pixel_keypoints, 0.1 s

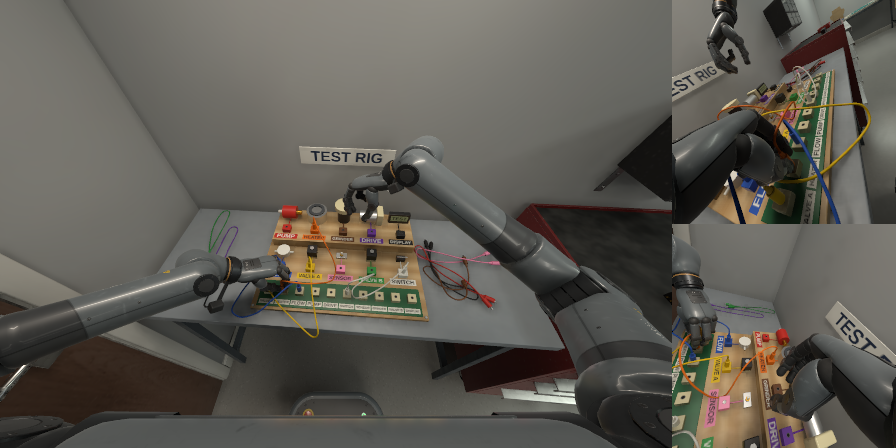R 60 -30 611, -13 77 62, -77 -47 42, 27, tips 17 25 124, 25 68 125, 6 68 124, -13 40 67. L -158 176 631, 25 65 72, -83 52 -18, 2, tips 17 -41 123, 25 -61 125, 6 -57 125, -14 -43 57. Base. Head 0 49. Camera 643, 0 -66 -75

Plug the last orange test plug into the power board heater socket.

R530422502529489499513476504t500500500i501501500m500500500r500500499 L423563516441598513446594511t503479491i499513496m500512494r500500500 B500500500
